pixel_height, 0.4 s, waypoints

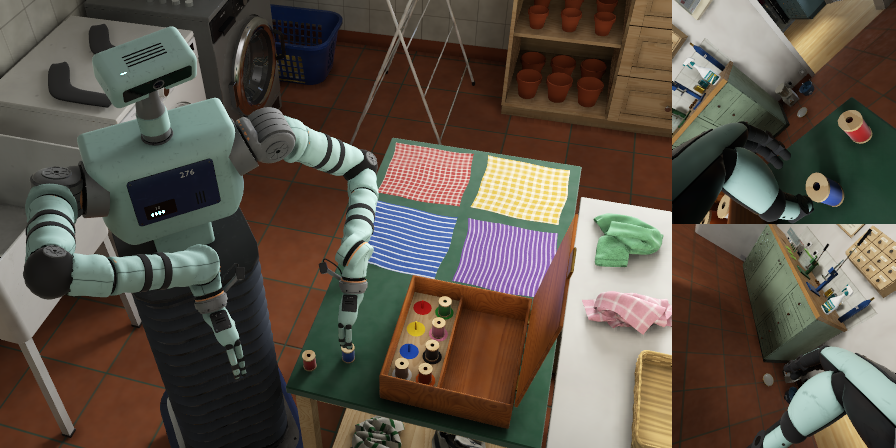R -275 1279 950, 0 100 0, 39 0 -92, 81, tips 13 -10 103, 18 89 104, 3 90 105. L -46 1455 1129, 1 100 0, 13 0 99, 43, tips 13 -12 105, 18 -68 105, 3 -68 105. Base. Camera 1550, -4 69 72, 100 5 0

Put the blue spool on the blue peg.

R233354270 L347348038500500500501t500499500i500500500m500500500
